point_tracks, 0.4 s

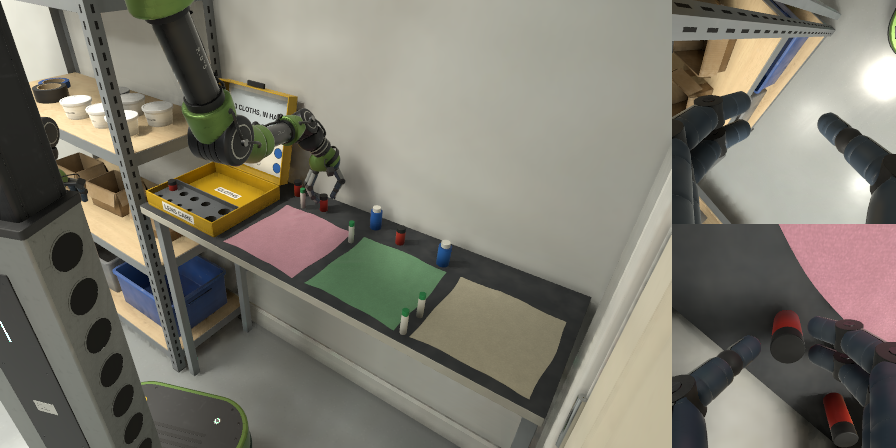R -34 -86 1355, -2 84 54, -95 16 -28, 35, tips 0 -26 146, 12 26 146, -12 25 146. L -695 -43 1212, 2 48 88, -7 88 -48, 50, tips 0 34 145, 12 -32 147, -12 -32 147. Base. Camera 718, 2 -84 -54
0: (323.7, 157.2, 1.290)
1: (332.2, 192.9, 1.363)
2: (314.8, 195.6, 1.347)
3: (0.000, -0.026, 0.146)
4: (0.012, 0.026, 0.146)
5: (-0.012, 0.025, 0.146)
10: (48.5, 181.9, 1.106)
11: (69.6, 218.4, 1.195)
12: (78.6, 195.9, 1.228)
13: (0.000, 0.034, 0.145)
14: (0.012, -0.032, 0.147)
15: (-0.012, -0.032, 0.147)
base: (0.000, 0.000, 0.000)

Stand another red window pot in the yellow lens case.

0: (323.7, 157.2, 1.290)
1: (329.9, 193.2, 1.361)
2: (317.1, 195.2, 1.349)
3: (0.000, -0.018, 0.146)
4: (0.012, 0.018, 0.147)
5: (-0.012, 0.018, 0.146)
10: (48.5, 181.9, 1.106)
11: (69.6, 218.5, 1.195)
12: (78.6, 195.9, 1.228)
14: (0.012, -0.033, 0.147)
15: (-0.012, -0.033, 0.147)
